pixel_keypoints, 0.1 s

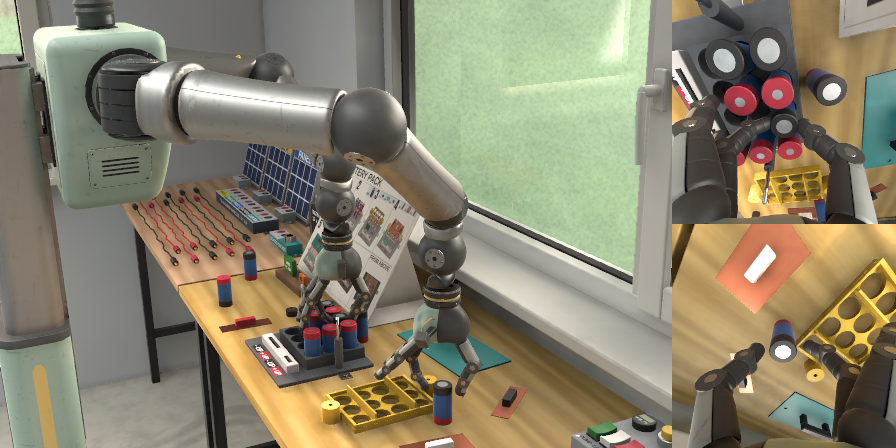R 177 267 1428, 3 95 30, -92 -9 39, 45, tips 0 -32 145, 23 102 129, 0 30 147, -23 102 130. L 9 183 1700, 4 96 29, 99 -8 12, 26, tips 0 23 145, 23 -78 145, 0 -21 146, -23 -77 145. Base. Camera 754, -4 -95 -29

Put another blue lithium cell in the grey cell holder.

R604637500621740500587731499t500501500i500500500m500499500r500500500 L501551500511634500495636501t500490497i500500500m500514495r500500500 B500500500
